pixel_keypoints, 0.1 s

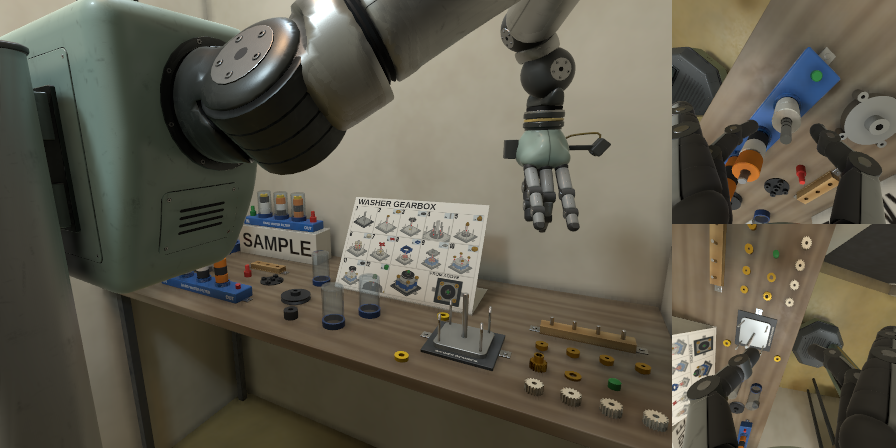R 343 -12 668, 4 98 21, -21 22 -95, 56, tips 0 -38 145, 23 101 131, 0 35 147, -23 102 129. L -494 92 1264, 3 98 18, -6 -18 98, 60, tips 0 40 145, 23 -98 133, 0 -38 146, -23 -98 133. Base. Camera 1291, -3 -97 -22

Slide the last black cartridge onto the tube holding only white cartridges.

R703382499692482503705496495t500500500i500502499m500500500r500500500 L345466486353517491344527482t500501500i500497497m500499500r500495495 B500500500
